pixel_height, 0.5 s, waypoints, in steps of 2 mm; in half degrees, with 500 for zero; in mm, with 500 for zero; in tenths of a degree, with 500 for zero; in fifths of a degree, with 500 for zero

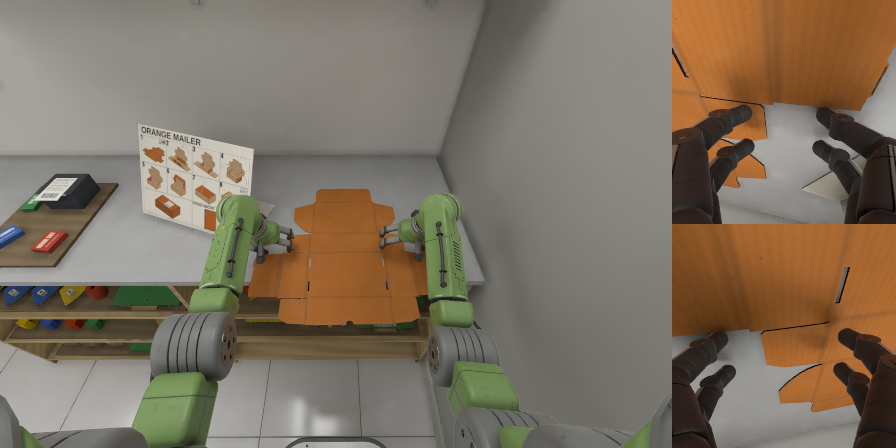R 200 698 549, -16 92 36, -99 -16 -2, 101, tips 19 -59 146, 18 58 147, -18 58 147, -18 -58 147. L -183 701 542, 16 92 35, -98 18 -1, 58, tips 19 37 146, 18 -37 147, -18 -37 147, -18 37 147. Base. Head 0 48. Camera 1578, 0 75 67, 100 0 0

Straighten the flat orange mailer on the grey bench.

R398243440498500502496t501504500i500499500m500499500r500501500 L276244439499500500506t500506501i500499500m500499500r500501500 B500500500
